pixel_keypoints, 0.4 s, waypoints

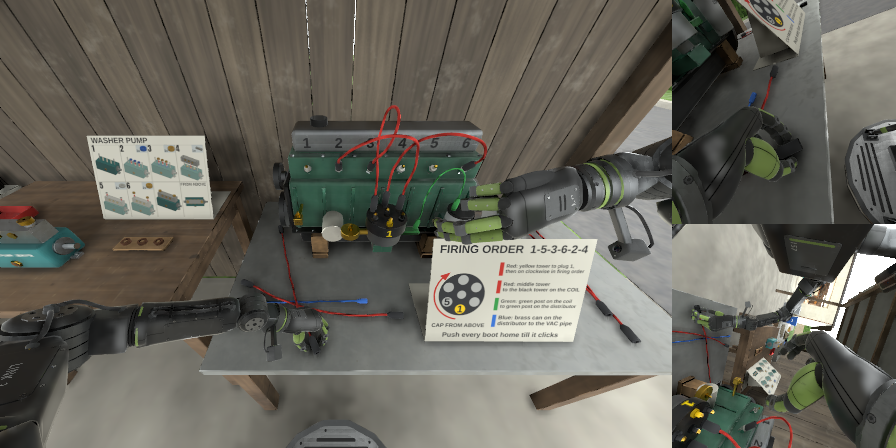R 194 -13 363, -58 -4 81, -74 43 -51, 68, tips 15 5 124, 24 88 125, 6 88 125, -10 40 66, -22 39 60. L -62 332 623, 13 84 52, -88 34 -32, 27, tips 15 -26 124, 24 -67 126, 6 -68 125, -10 -41 66, -22 -39 59. Base. Head 0 41. Camera 677, 0 -75 -66

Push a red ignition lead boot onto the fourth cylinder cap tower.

R720490499631470503603506498t500500500i500500500m500500500r500500500l500500500 L468634501473679506481673494t500494500i500510500m500508500r500500500l500499500 B500499500
